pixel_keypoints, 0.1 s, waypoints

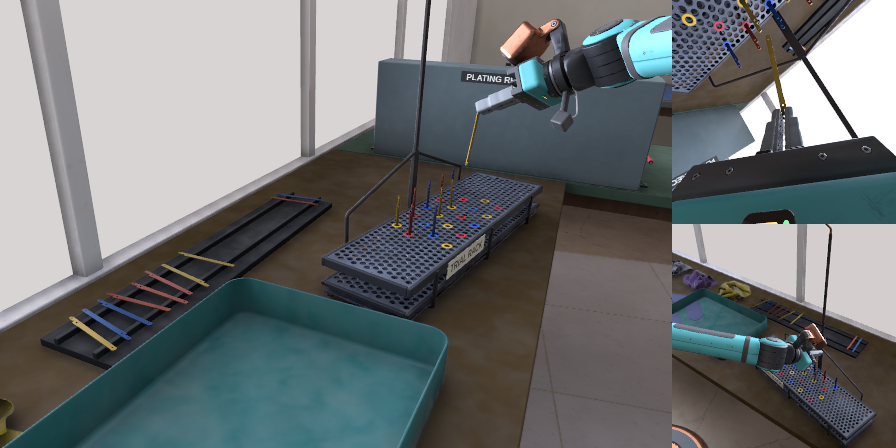R 270 -212 965, -72 21 67, -69 -8 -72, 5. Base. Camera 438, 2 -92 -39

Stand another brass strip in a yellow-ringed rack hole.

R730302533668333532662335528 B500500500
